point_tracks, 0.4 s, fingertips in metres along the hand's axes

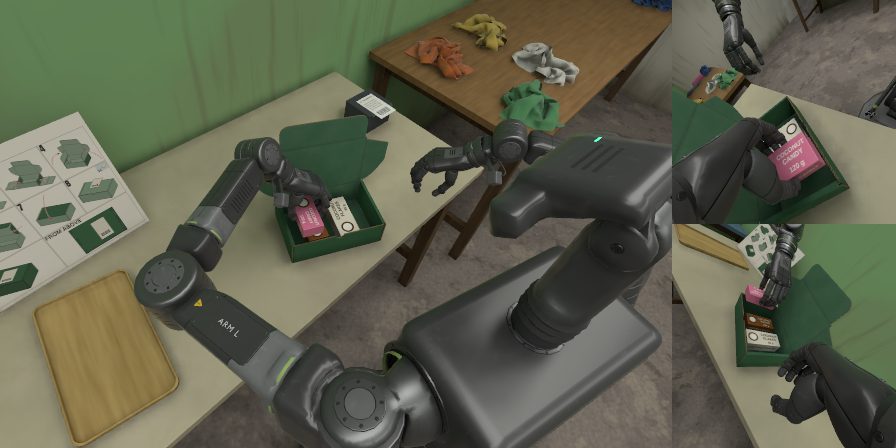R 227 -87 973, -20 57 79, -95 -32 0, 29, tips 15 25 124, 21 68 125, 4 69 125, -12 69 121, -28 72 109. L -68 -25 940, -10 61 79, -94 21 -28, 47, tips 15 -15 124, 21 -77 125, 4 -77 125, -12 -76 121, -27 -74 109. Base. Camera 1644, 10 -60 -79
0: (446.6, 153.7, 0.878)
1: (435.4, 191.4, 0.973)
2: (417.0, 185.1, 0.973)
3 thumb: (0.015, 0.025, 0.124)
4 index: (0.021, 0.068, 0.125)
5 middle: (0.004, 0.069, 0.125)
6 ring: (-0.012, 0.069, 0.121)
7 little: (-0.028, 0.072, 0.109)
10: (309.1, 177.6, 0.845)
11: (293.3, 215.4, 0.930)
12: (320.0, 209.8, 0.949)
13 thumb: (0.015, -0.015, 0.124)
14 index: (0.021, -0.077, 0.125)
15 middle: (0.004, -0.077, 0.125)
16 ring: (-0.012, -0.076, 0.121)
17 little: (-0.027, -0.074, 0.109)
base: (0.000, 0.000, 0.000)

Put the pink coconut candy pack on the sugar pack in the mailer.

0: (446.7, 153.8, 0.878)
1: (435.5, 191.4, 0.973)
2: (417.1, 185.1, 0.973)
4 index: (0.021, 0.069, 0.125)
5 middle: (0.004, 0.068, 0.125)
10: (319.8, 172.1, 0.861)
11: (306.2, 208.9, 0.949)
12: (326.4, 204.5, 0.963)
13 thumb: (0.015, -0.027, 0.123)
14 index: (0.021, -0.069, 0.124)
15 middle: (0.004, -0.073, 0.124)
16 ring: (-0.012, -0.074, 0.121)
